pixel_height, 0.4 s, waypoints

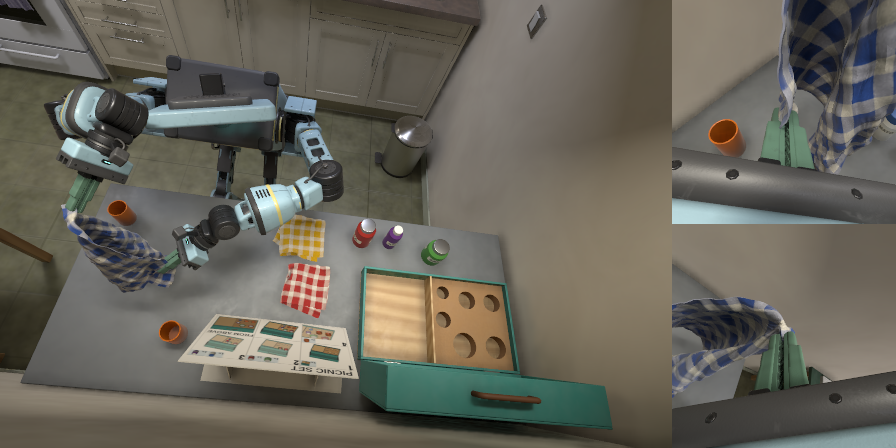R -440 640 315, -40 45 -80, -46 -85 -24, 3. L -344 890 269, -76 43 -48, -43 22 88, 2. Base. Camera 1111, 12 90 43, 99 -13 0

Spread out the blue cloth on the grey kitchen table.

R069206467504481502503 L177264255485505484498 B500500500
